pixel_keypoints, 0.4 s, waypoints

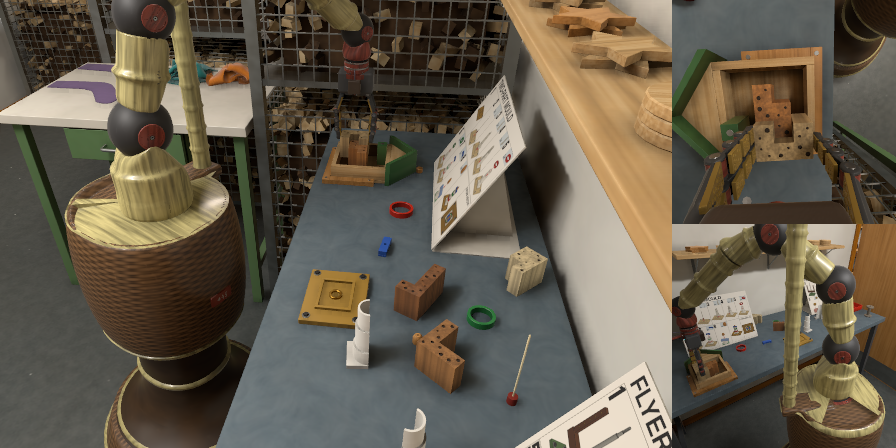R 53 -254 1471, 0 83 56, -99 -9 13, 76. Base. Camera 701, -1 -83 -56

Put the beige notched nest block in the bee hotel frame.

R518311507533374508502371507 B500501500
